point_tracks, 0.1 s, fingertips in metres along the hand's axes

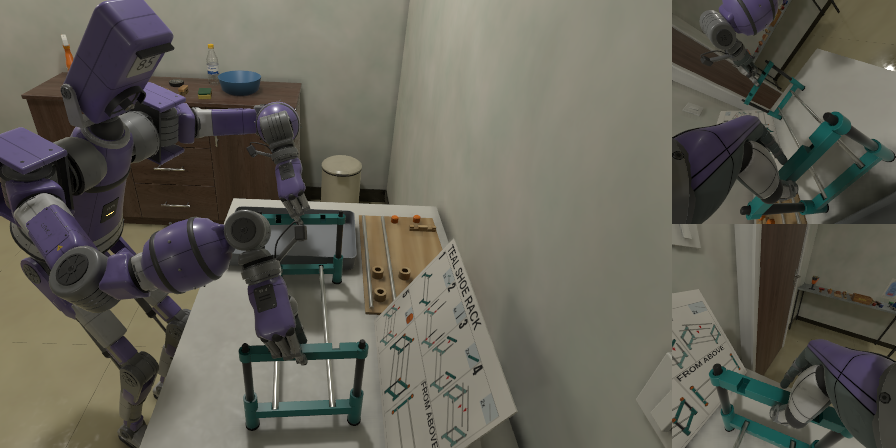R -59 214 782, 34 77 54, 7 56 -83, 15, tips 15 26 124, 15 68 126, 7 44 72, -10 40 66. L -91 -20 1129, 30 77 57, -7 -57 82, 15, tips 15 -26 125, 15 -68 126, 6 -42 73, -10 -40 66. Base. Camera 830, 4 -83 -56
0: (271.4, 300.5, 0.716)
1: (300.5, 339.5, 0.796)
2: (300.7, 355.7, 0.767)
3 thumb: (0.015, 0.026, 0.124)
4 index: (0.015, 0.068, 0.126)
5 middle: (0.007, 0.044, 0.072)
6 ring: (-0.010, 0.040, 0.066)
10: (280.4, 174.9, 1.061)
11: (298.3, 211.1, 1.143)
12: (298.4, 218.8, 1.115)
13 thumb: (0.015, -0.026, 0.125)
14 index: (0.015, -0.068, 0.126)
15 middle: (0.006, -0.042, 0.073)
16 ring: (-0.010, -0.040, 0.066)
base: (0.000, 0.000, 0.000)

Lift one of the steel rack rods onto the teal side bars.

0: (268.3, 290.8, 0.705)
1: (298.1, 331.5, 0.784)
2: (298.2, 347.5, 0.755)
4 index: (0.015, 0.069, 0.126)
5 middle: (0.007, 0.044, 0.073)
6 ring: (-0.010, 0.041, 0.065)
10: (278.3, 166.9, 1.049)
11: (296.6, 204.0, 1.131)
12: (296.6, 211.7, 1.103)
14 index: (0.015, -0.067, 0.126)
15 middle: (0.006, -0.043, 0.073)
